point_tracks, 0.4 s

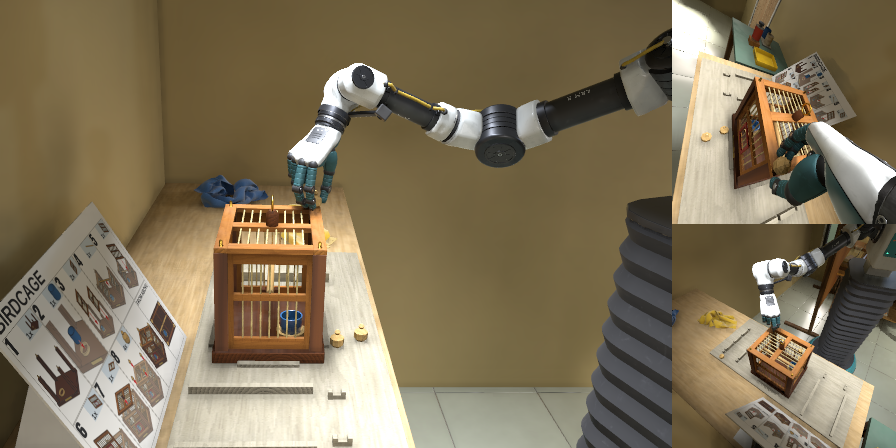R -38 -47 1222, -5 93 36, -57 27 -78, 29, tips 15 24 125, 23 69 125, 6 69 125, -10 40 66, -22 39 60. Base. Camera 621, 5 -94 -34
0: (317.5, 137.1, 1.179)
1: (322.5, 195.3, 1.241)
2: (307.4, 201.4, 1.203)
3: (0.015, 0.024, 0.125)
4: (0.023, 0.069, 0.125)
5: (0.006, 0.069, 0.125)
6: (-0.010, 0.040, 0.066)
7: (-0.022, 0.039, 0.060)
base: (0.000, 0.000, 0.000)

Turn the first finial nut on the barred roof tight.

0: (316.6, 136.6, 1.180)
1: (316.8, 194.3, 1.244)
2: (311.4, 201.9, 1.198)
7: (-0.021, 0.039, 0.060)
